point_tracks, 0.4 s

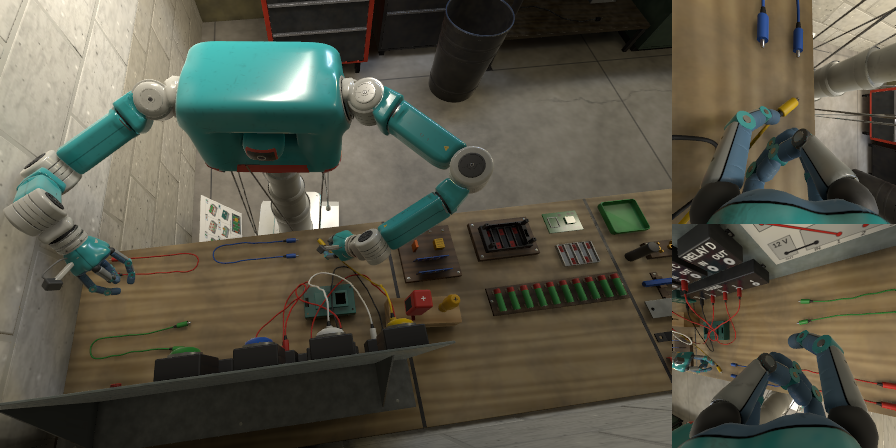R -472 134 762, 41 73 55, -56 -28 78, 0, tips 0 22 80, 15 0 123, 0 -7 98, -15 0 123. L -18 63 1032, -51 3 86, -66 -66 -37, 0, tips 0 -22 80, 15 0 123, 0 7 98, -15 0 123. Base. Camera 1860, 1 -42 -91
0: (76.7, 246.1, 0.696)
1: (121.6, 285.6, 0.754)
2: (120.9, 281.8, 0.770)
3: (0.000, 0.022, 0.080)
4: (0.015, 0.000, 0.123)
5: (0.000, -0.007, 0.098)
6: (-0.015, 0.000, 0.123)
10: (351.0, 245.0, 0.929)
11: (326.6, 241.9, 1.028)
12: (331.1, 246.1, 1.035)
13: (0.000, -0.022, 0.080)
14: (0.015, 0.000, 0.123)
15: (0.000, 0.007, 0.098)
16: (-0.015, 0.000, 0.123)
base: (0.000, 0.000, 0.000)

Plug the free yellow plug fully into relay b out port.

0: (76.7, 246.0, 0.696)
1: (121.6, 285.5, 0.754)
2: (120.9, 281.8, 0.770)
3: (0.000, 0.024, 0.085)
5: (0.000, -0.017, 0.087)
10: (351.0, 245.0, 0.930)
11: (326.6, 241.9, 1.030)
12: (331.0, 246.1, 1.037)
13: (0.000, -0.023, 0.085)
15: (0.000, 0.016, 0.087)
16: (-0.016, 0.000, 0.123)
